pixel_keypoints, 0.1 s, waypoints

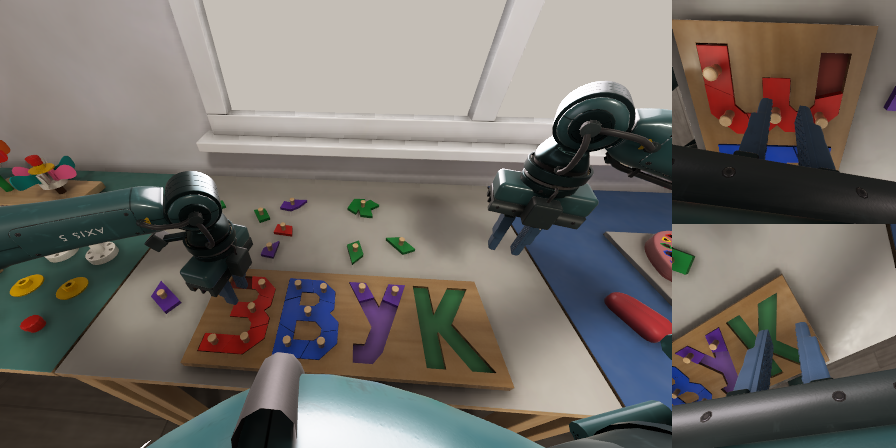R 282 33 428, 0 72 69, 93 25 -26, 24. L -184 122 475, 0 73 68, 27 -66 70, 24. Base. Camera 489, 0 -73 -69

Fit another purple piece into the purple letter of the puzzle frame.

R707438500653523500682533500 L299521529345579509319593541 B500500500
